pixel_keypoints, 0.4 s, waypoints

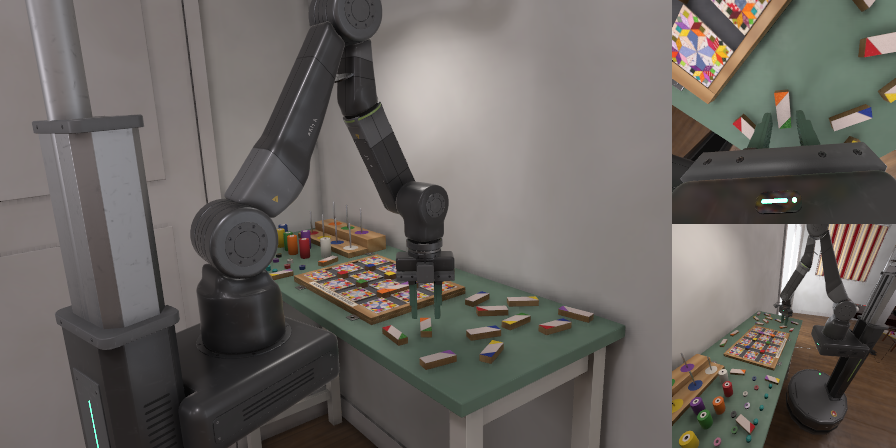R 180 176 1061, 6 97 24, 99 -3 -15, 34. Base. Camera 478, -6 -97 -24

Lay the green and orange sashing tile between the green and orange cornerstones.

R587561506583645503593645508 B500500500
